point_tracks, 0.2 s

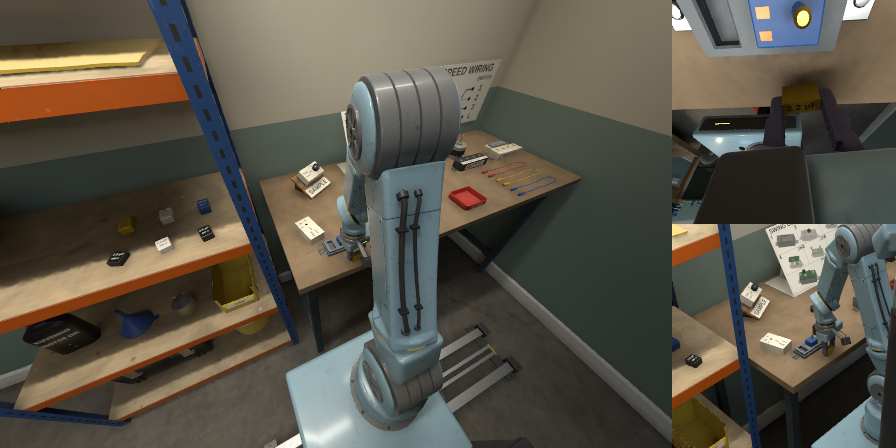R 49 99 695, 0 71 70, 83 -40 40, 35. Camera 594, 0 -70 -71
0: (352.7, 227.9, 0.611)
1: (343.5, 258.8, 0.684)
2: (357.6, 250.9, 0.706)

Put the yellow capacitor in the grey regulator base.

0: (352.2, 220.3, 0.593)
1: (344.5, 252.3, 0.668)
2: (355.6, 245.3, 0.687)
